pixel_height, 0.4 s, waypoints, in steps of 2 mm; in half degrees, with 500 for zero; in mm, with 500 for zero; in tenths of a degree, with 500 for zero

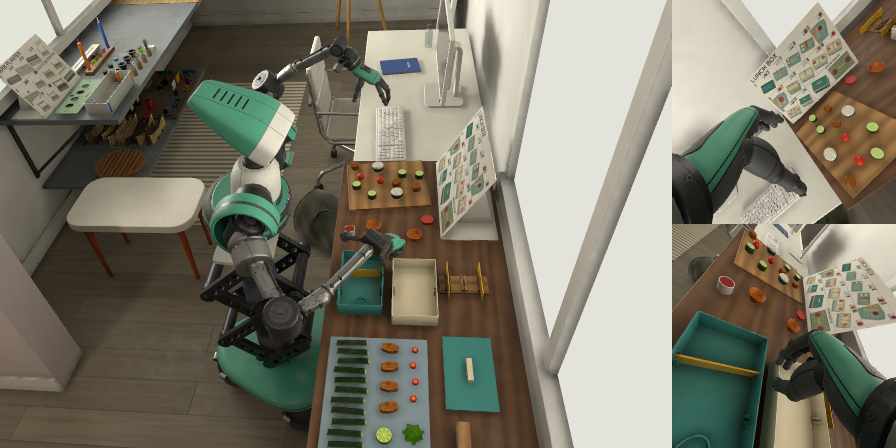R 72 1265 1154, 5 100 2, 38 -4 92, 18, tips 15 30 124, 24 63 125, 7 63 126, -10 40 66, -22 39 60. L 51 1042 1728, 0 100 1, -96 0 27, 96, tips 15 12 123, 21 -106 124, 4 -106 125, -13 -107 122, -28 -104 102. Base. Camera 2214, -5 69 72, 100 7 0

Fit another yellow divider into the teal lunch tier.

R420260478499551502501t500500500i500500500m499500500r500500500l500500500 L369100586 B500500500
